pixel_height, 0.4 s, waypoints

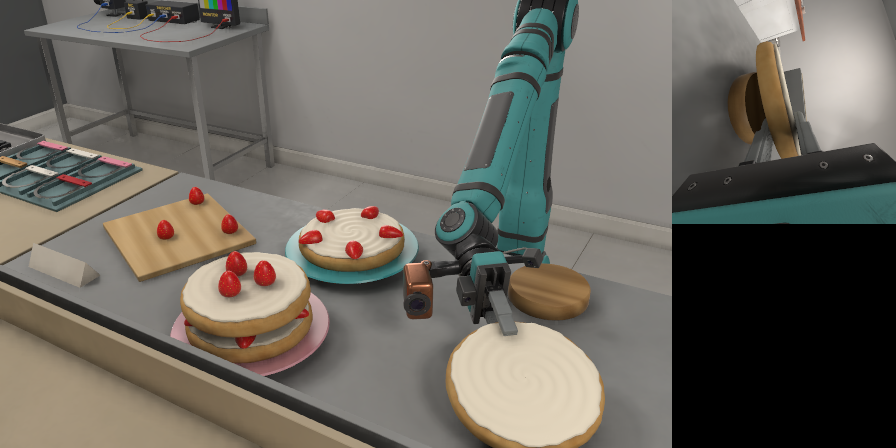R 214 618 779, 10 22 -97, 2 -98 -22, 30. Camera 699, -2 48 88, 100 5 0

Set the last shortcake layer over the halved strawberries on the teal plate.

R506317113499501501494
